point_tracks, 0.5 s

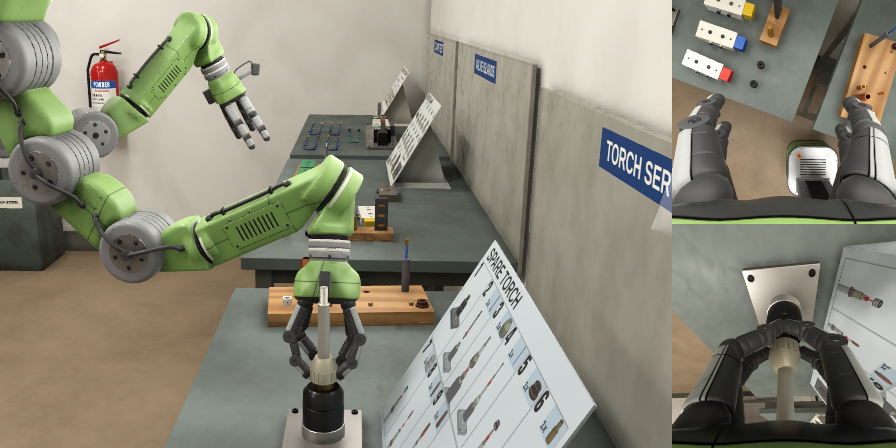R -16 200 1092, -4 100 -6, 100 3 -8, 0, tips 18 -4 145, 18 5 145, -18 23 146, -18 -22 146. L -191 -201 1756, 43 82 37, 30 25 -92, 126, tips 18 74 147, 18 -74 147, -18 -74 147, -18 74 147. Base. Camera 1363, 1 -97 -26
0: (326.9, 280.3, 1.099)
1: (316.4, 366.0, 1.093)
2: (330.6, 366.7, 1.091)
3: (0.018, -0.004, 0.145)
4: (0.018, 0.005, 0.145)
5: (-0.018, 0.023, 0.146)
6: (-0.018, -0.022, 0.146)
10: (224.2, 86.1, 1.711)
11: (256.8, 138.7, 1.689)
12: (243.5, 128.9, 1.823)
13: (0.018, 0.074, 0.147)
14: (0.018, -0.074, 0.147)
15: (-0.018, -0.074, 0.147)
16: (-0.018, 0.074, 0.147)
base: (0.000, 0.000, 0.000)

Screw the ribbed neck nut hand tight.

0: (333.1, 280.1, 1.098)
1: (318.4, 365.1, 1.094)
2: (332.6, 366.9, 1.089)
3: (0.018, 0.019, 0.129)
4: (0.018, -0.030, 0.120)
5: (-0.018, -0.017, 0.125)
6: (-0.018, 0.018, 0.124)
10: (223.9, 86.1, 1.712)
11: (256.7, 138.6, 1.689)
12: (243.4, 128.9, 1.823)
